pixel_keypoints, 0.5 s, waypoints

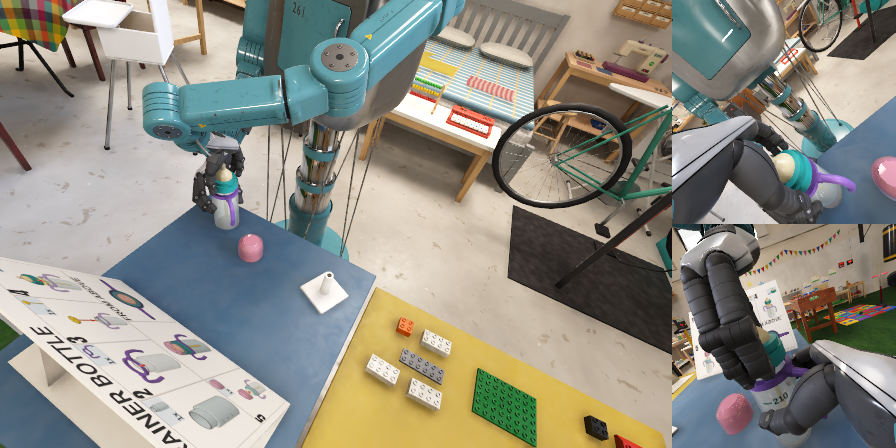R -267 -50 749, 43 90 -8, -76 31 -56, 51, tips 16 11 124, 22 76 125, 5 77 125. L -248 -100 702, -18 68 71, -39 61 -69, 66, tips 15 -6 125, 22 -86 126, 4 -86 125. Base. Camera 613, 19 -68 -71

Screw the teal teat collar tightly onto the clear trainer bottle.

R368402504399465500377474511t494537491i498477494m500485496 L385361501396448515383417487t500498500i500500500m500500500
